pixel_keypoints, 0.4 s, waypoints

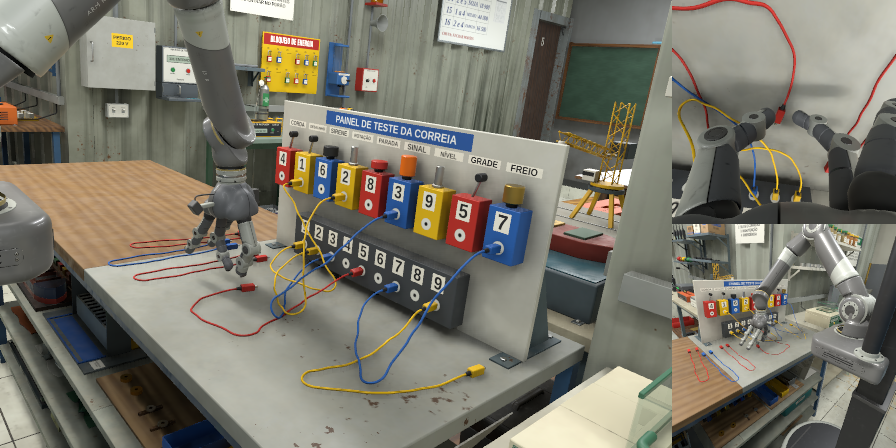R -214 82 1139, -2 96 27, -73 -20 65, 22, tips 0 -24 175, 30 123 159, 0 22 178, -30 124 157. Base. Camera 467, 9 -96 -27

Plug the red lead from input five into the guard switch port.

R398475502407561500393553504t500500500i500503497m500500500r500500501 B500500500
